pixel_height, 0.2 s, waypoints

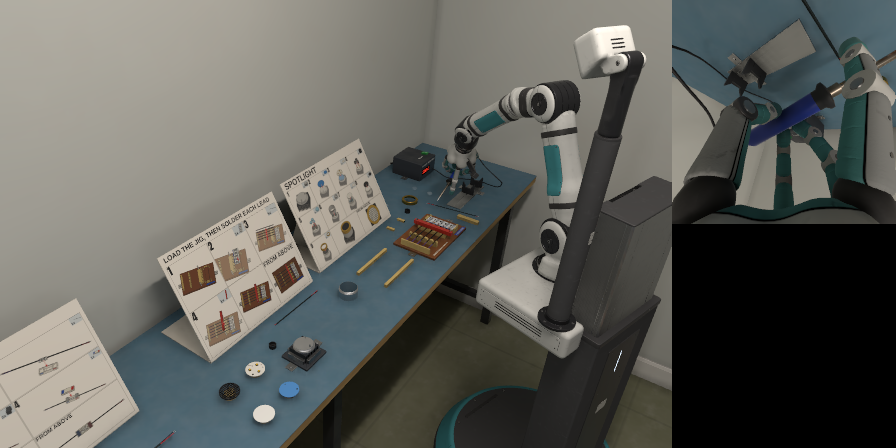R 449 960 1890, 5 85 53, -83 -26 49, 19, tips 0 -18 147, 89 -29 146, 11 14 146, -11 14 146, -89 -29 145. Base. Camera 1105, 1 53 84, 100 -1 0

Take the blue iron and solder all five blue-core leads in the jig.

R459168141498496512485t500525484i500500500m499481490r501481491l500500500 B500500500
